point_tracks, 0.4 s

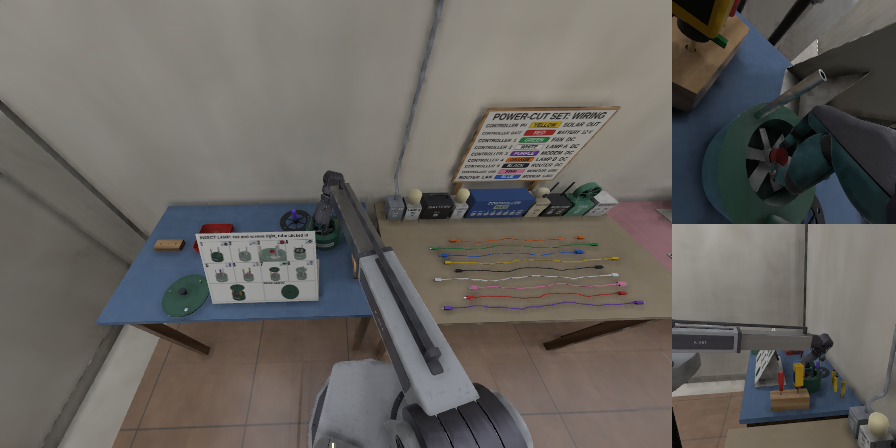R -56 12 1042, -13 52 85, -29 80 -53, 6, tips 15 30 122, 16 65 123, 7 36 85, -9 31 77, -18 32 69. Base. Camera 893, 0 -64 -77
0: (325.5, 211.2, 0.940)
1: (323.9, 223.5, 1.049)
2: (322.2, 227.9, 1.035)
3: (0.015, 0.030, 0.122)
4: (0.016, 0.065, 0.123)
5: (0.007, 0.036, 0.085)
6: (-0.009, 0.031, 0.077)
7: (-0.018, 0.032, 0.069)
base: (0.000, 0.000, 0.000)

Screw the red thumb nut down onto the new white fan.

0: (323.0, 212.1, 0.937)
1: (324.5, 224.3, 1.046)
2: (321.4, 227.0, 1.038)
3: (0.016, 0.043, 0.118)
4: (0.017, 0.053, 0.120)
5: (0.007, 0.033, 0.078)
6: (-0.009, 0.029, 0.071)
7: (-0.016, 0.030, 0.062)
